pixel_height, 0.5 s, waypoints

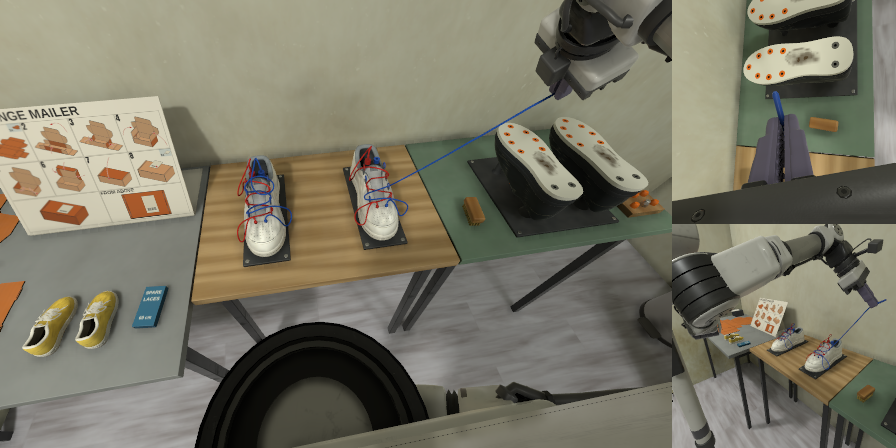R 357 232 440, 44 77 46, 38 30 -88, 4. Base. Head -9 54. Camera 618, 0 80 59, 100 0 0

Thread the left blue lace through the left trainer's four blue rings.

R503125302491420490497 B500500500
